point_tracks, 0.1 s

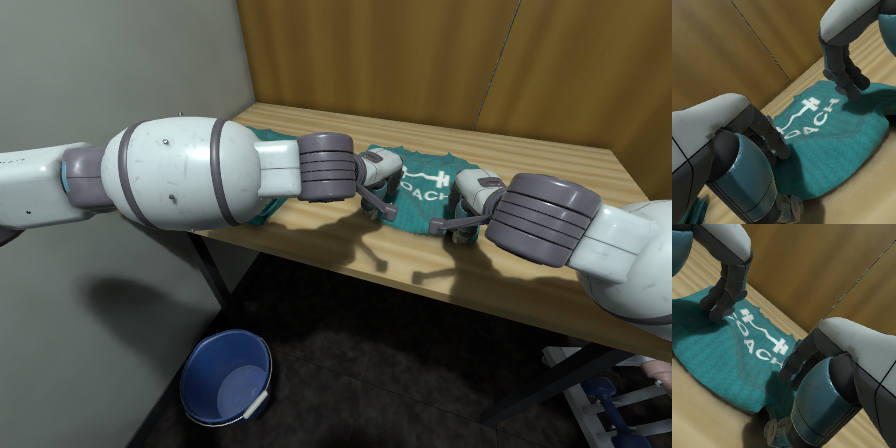R 246 -8 547, 13 46 88, 16 -89 44, 50, tips 21 23 153, 30 93 154, 6 93 155. L 96 -53 590, 14 46 88, -54 78 -32, 50, tips 21 -23 153, 30 -93 155, 5 -93 154. Base. Head -3 44. Camera 431, 0 -72 -70
0: (477.2, 183.9, 0.441)
1: (458.3, 234.5, 0.532)
2: (456.9, 203.9, 0.562)
3: (0.021, 0.023, 0.153)
4: (0.030, 0.093, 0.154)
5: (0.006, 0.093, 0.155)
10: (379.7, 162.5, 0.485)
11: (371.6, 211.0, 0.579)
12: (387.2, 186.8, 0.602)
13: (0.021, -0.023, 0.153)
14: (0.030, -0.093, 0.155)
15: (0.005, -0.093, 0.154)
base: (0.000, 0.000, 0.000)
head: (-0.052, 0.769)

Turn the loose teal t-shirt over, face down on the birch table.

0: (479.4, 177.4, 0.436)
1: (459.9, 229.7, 0.526)
2: (458.5, 198.9, 0.557)
3: (0.022, 0.022, 0.153)
5: (0.006, 0.092, 0.155)
10: (380.9, 156.5, 0.479)
11: (372.4, 206.7, 0.573)
12: (388.3, 182.3, 0.595)
13: (0.021, -0.022, 0.153)
14: (0.030, -0.094, 0.155)
